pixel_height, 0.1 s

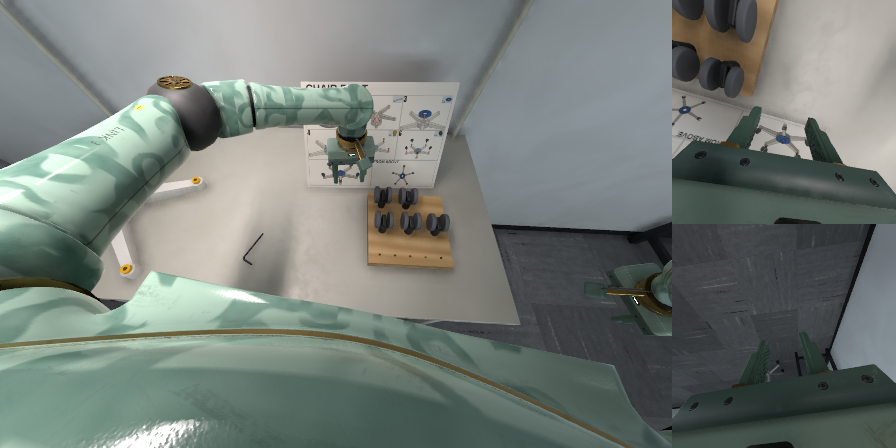R 577 493 66, 37 93 2, -6 0 100, 42. L 35 496 404, 1 100 -4, -100 0 -7, 62. Base. Camera 616, 0 89 46, 100 0 0

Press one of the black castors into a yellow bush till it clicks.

R612304124500500500500 L347177120500500500500 B498473459
